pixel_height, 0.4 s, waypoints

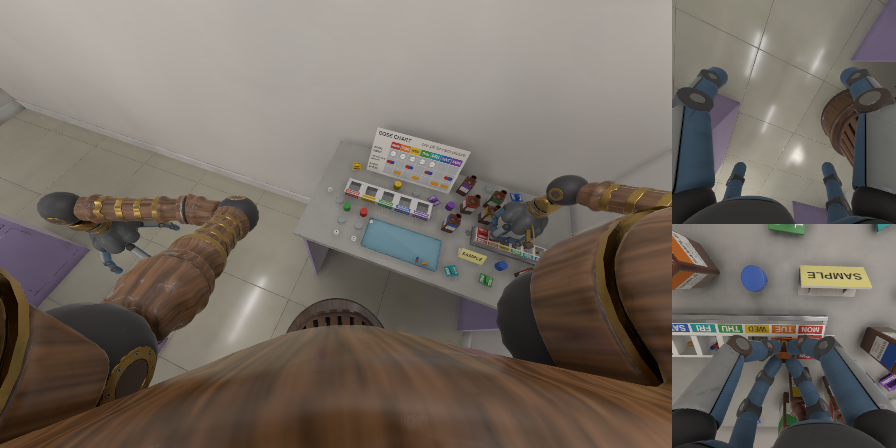R 614 782 346, 0 100 -1, -41 0 91, 18, tips 0 -19 179, 18 0 178, -1 18 178, -18 0 178. L -682 769 287, 0 100 0, 67 0 74, 195, tips 0 110 179, 110 0 179, 0 -110 179, -110 0 179. Camera 841, 0 90 45, 100 0 0

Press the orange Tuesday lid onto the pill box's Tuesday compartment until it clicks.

R497233056500500500485t500507496i490502495m503492496r510495495 L147247072
